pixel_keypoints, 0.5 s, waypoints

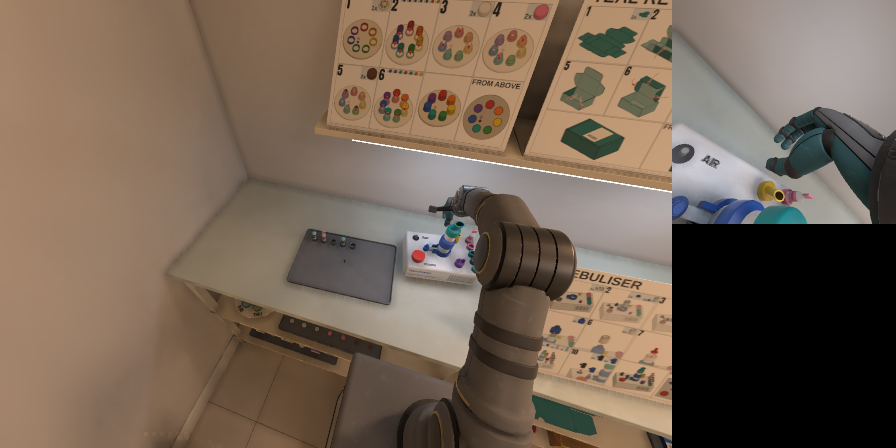R 359 -15 803, 6 66 75, 33 -72 61, 22, tips 12 22 105, 20 56 106, 6 56 105. Base. Head 17 49. Camera 735, 0 -66 -75

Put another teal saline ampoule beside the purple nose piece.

R557442512544486524554478510t500500500i500500500m500500500 B500500500
